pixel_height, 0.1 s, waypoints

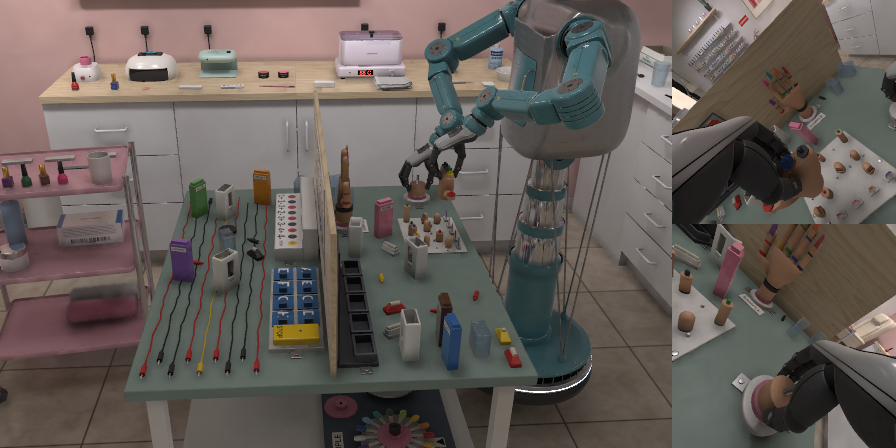R 255 870 1982, 1 100 0, -100 1 -6, 43, tips 14 17 124, 21 75 125, 4 75 125. L 296 719 1725, 0 100 0, 100 0 5, 25, tips 14 -25 124, 21 -64 125, 4 -65 125. Base. Camera 921, 0 45 89, 100 0 0

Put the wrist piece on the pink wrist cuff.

R417185052500500502505t500497500i500503500m500501500 L445172203500500500485t501480494i500512496m501508496 B500500500
